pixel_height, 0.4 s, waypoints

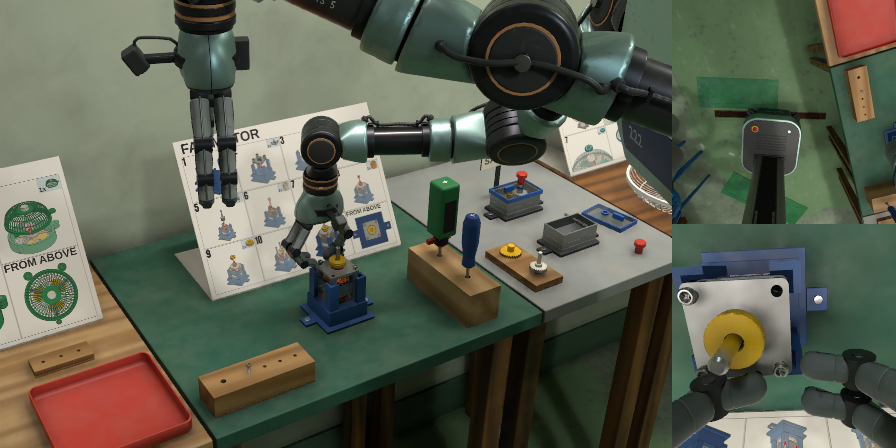R -22 860 1386, -2 100 1, -85 -1 -52, 19, tips 0 -19 129, 12 17 131, -12 17 130. L -128 419 879, -2 100 2, -20 -2 98, 126, tips 0 75 145, 12 -74 147, -12 -74 147. Base. Camera 964, 1 49 87, 100 -1 0

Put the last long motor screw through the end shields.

R316240147499500501501t500500500i500500500m500500500 L211159544500500500500t500500500i500500500m500500500 B500500500
